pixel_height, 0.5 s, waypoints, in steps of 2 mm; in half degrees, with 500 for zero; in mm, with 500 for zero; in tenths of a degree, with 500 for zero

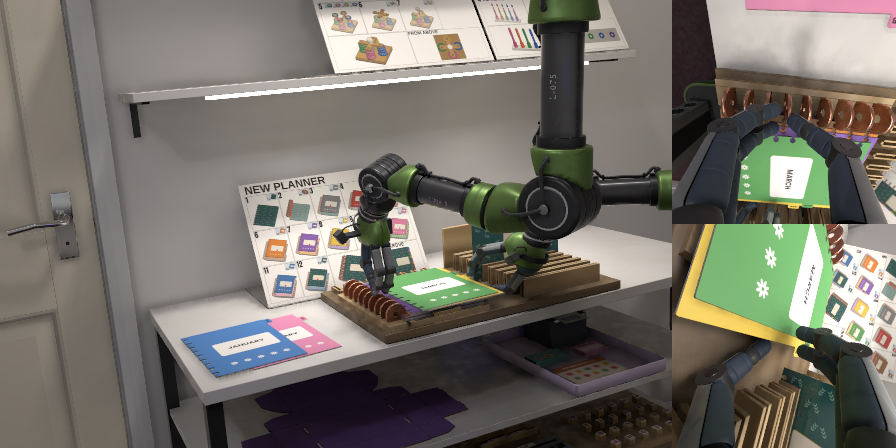R 271 457 1498, -72 55 42, -47 -84 28, 27, tips 0 -23 146, 12 21 147, -12 21 146. L 48 431 1416, 1 100 -3, -40 3 91, 7, tips 0 12 145, 12 -12 146, -12 -12 147. Base. Camera 1295, -2 21 98, 100 8 0

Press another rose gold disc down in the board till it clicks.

R480278419500499501499t500501500i500500500m500500500 L375286430500500500501t500501500i500500500m500501499 B500500500
